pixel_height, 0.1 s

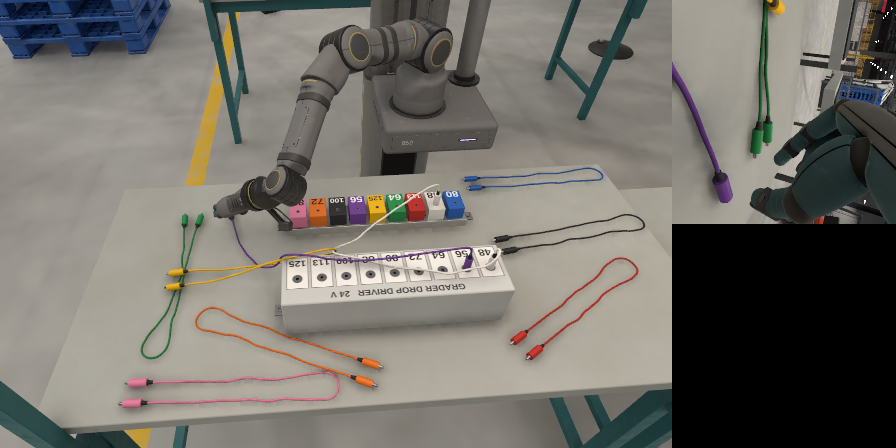R -247 685 709, -26 69 67, -94 -2 -35, 15, tips 13 20 105, 12 59 106, 5 36 62. Base. Camera 748, -1 72 69, 100 1 0

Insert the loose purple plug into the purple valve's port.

R229210058500499500499t500500500i500500500m500500500 B500500500
